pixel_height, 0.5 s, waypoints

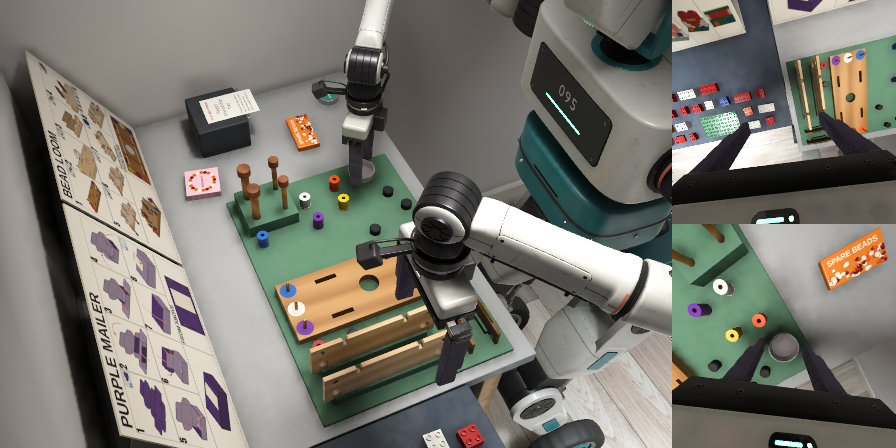R 52 1075 1027, 0 100 0, 29 0 96, 70. L 119 842 497, 0 100 0, -33 0 95, 128. Base. Camera 1114, 0 78 63, 100 0 0

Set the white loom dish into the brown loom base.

R360168032500500500500 L423331272 B500500500
